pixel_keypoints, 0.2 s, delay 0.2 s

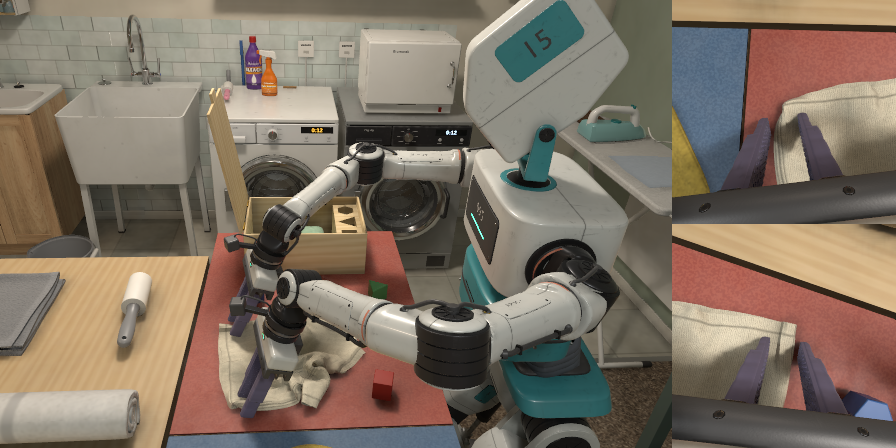R -216 215 1127, -42 83 36, -26 -49 84, 36. L -161 321 947, -40 84 38, -26 -50 83, 35. Base. Camera 773, 3 -87 -50

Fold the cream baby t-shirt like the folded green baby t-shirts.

R420582501400653513400642489 L434690502410757487412771517
